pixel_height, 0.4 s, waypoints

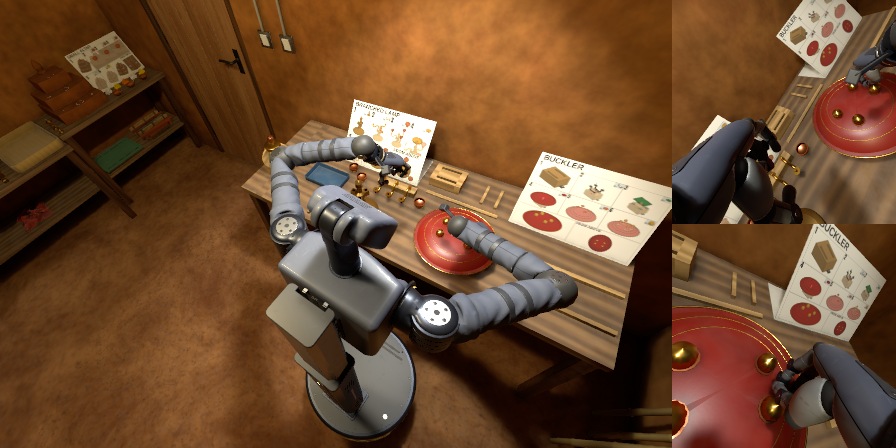R 383 1061 662, 3 100 3, 91 -4 41, 0, tips 21 49 117, 23 55 125, 3 47 122, -10 43 56, -22 41 51. L 105 853 805, 0 100 0, -90 0 -44, 29, tips 16 -17 107, 17 -77 108, 6 -44 74, -10 -40 66, -21 -39 60. Base. Camera 1165, -10 80 59, 99 12 0

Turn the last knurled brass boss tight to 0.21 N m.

R470240104499500501510t494480503i501513502m503516502r500499506l500499503 L393180312500501500500t500501500i500500500m500500500r500500500l500500500 B500500499
